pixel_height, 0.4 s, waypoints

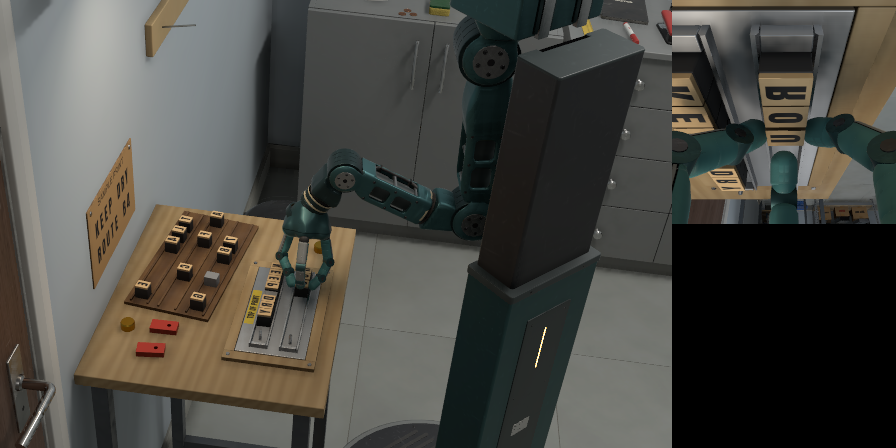R 15 1194 1463, -5 90 -44, 81 -22 -55, 20, tips 0 -21 152, 20 12 152, -8 5 148. Base. Camera 1239, 4 58 81, 100 -7 0

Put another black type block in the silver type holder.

R300281045500500500508t500495500i504502500m494503501 B500500500
